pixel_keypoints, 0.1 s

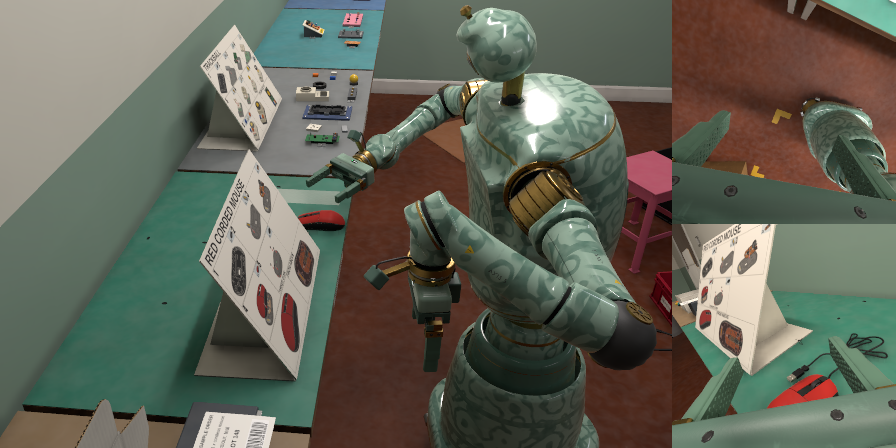R -27 -84 1637, -71 50 -50, -70 -40 59, 92. L 138 176 1043, 1 84 53, -4 -53 84, 110. Base. Camera 903, -1 -85 -53

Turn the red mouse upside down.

R528428496500465498477436505 L592574500 B500500500
